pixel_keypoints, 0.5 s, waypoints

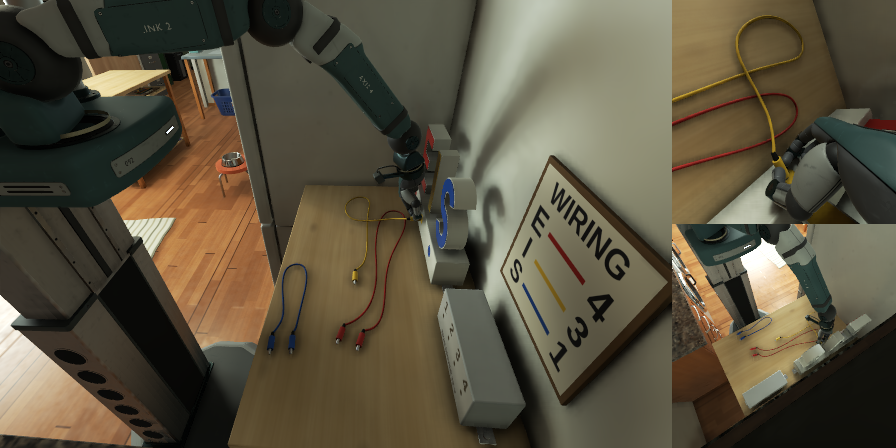R 218 -8 821, 36 93 8, 4 -10 99, 0, tips 21 35 107, 19 56 108, 7 45 62. Base. Camera 541, -3 -79 -62

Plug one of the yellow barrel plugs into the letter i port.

R565430497583495493580493502t500524482i505478482m500500499 B500500499
